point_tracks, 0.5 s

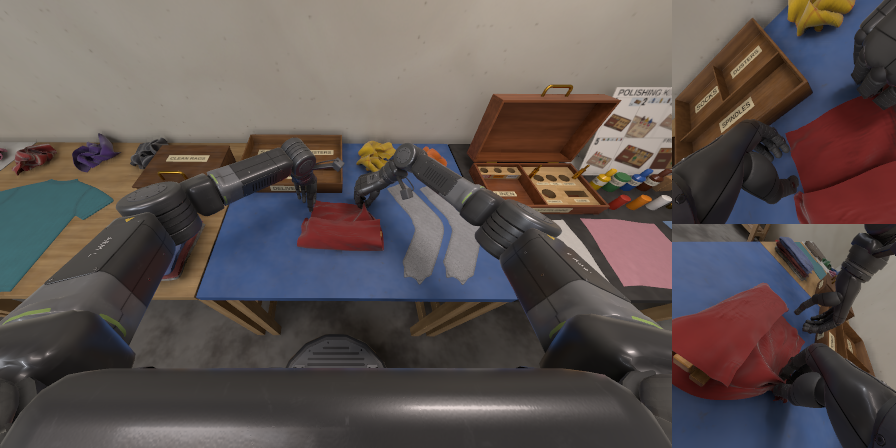R 99 -66 769, 0 51 86, -100 -1 1, 0, tips 17 44 125, 21 57 125, 3 50 127, -12 47 122, -27 48 110. L -82 -67 753, 0 82 58, 2 58 -82, 36, tips 15 -22 124, 21 -72 125, 4 -72 125, -12 -73 121, -27 -75 109. Base. Head 0 54. Camera 624, 0 -57 -82
0: (368.1, 180.2, 0.666)
1: (366.6, 203.7, 0.769)
2: (360.8, 203.7, 0.769)
3: (0.017, 0.044, 0.125)
4: (0.021, 0.057, 0.125)
5: (0.003, 0.050, 0.127)
6: (-0.012, 0.047, 0.122)
7: (-0.027, 0.048, 0.110)
10: (308.3, 169.0, 0.684)
11: (310.0, 207.5, 0.730)
12: (311.2, 199.1, 0.775)
13: (0.015, -0.022, 0.124)
14: (0.021, -0.072, 0.125)
15: (0.004, -0.072, 0.125)
16: (-0.012, -0.073, 0.121)
17: (-0.027, -0.075, 0.109)
base: (0.000, 0.000, 0.000)
head: (0.000, 0.951)

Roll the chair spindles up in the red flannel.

0: (368.1, 180.2, 0.666)
1: (366.6, 203.7, 0.769)
2: (360.8, 203.6, 0.769)
3: (0.017, 0.067, 0.116)
4: (0.020, 0.047, 0.121)
5: (0.005, 0.041, 0.122)
10: (314.3, 173.6, 0.679)
11: (317.3, 207.8, 0.753)
12: (316.1, 196.5, 0.789)
13: (0.015, -0.021, 0.124)
16: (-0.012, -0.072, 0.121)
17: (-0.028, -0.074, 0.109)
